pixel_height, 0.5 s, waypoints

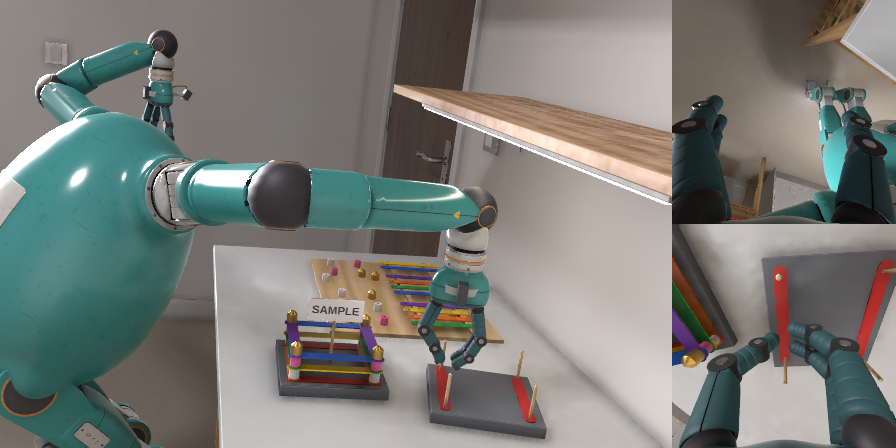R 228 462 1046, 0 100 0, 100 0 -9, 9, tips 0 -13 145, 12 12 146, -12 13 146. L -416 301 1816, 0 100 -1, 57 -1 -82, 126, tips 0 75 145, 12 -74 147, -12 -74 147. Base. Camera 537, 3 25 97, 99 -11 0

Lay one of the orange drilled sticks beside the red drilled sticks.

R445319104500470500500t500500500i500500500m500500500 L157139236
